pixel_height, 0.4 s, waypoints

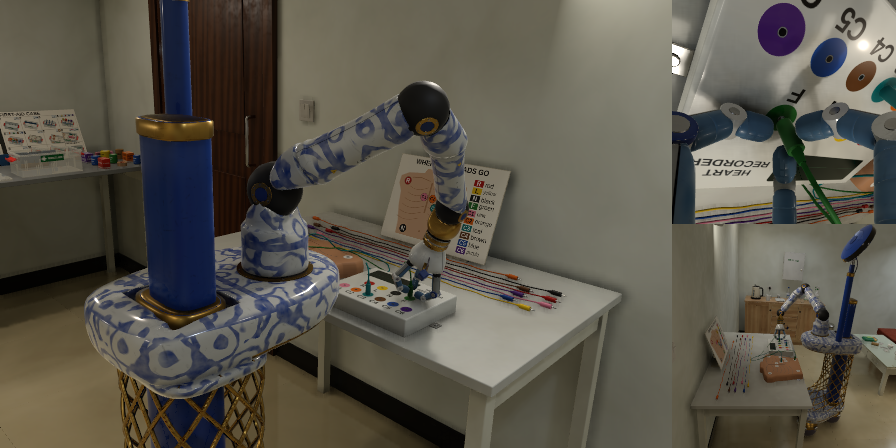R 199 551 1323, -27 93 26, -66 -38 65, 19, tips 0 -17 132, 16 9 132, -15 9 132. Base. Camera 614, 1 28 96, 100 -3 0

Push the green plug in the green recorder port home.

R410290065469500468500t500500500i500500500m499500500 B500500500
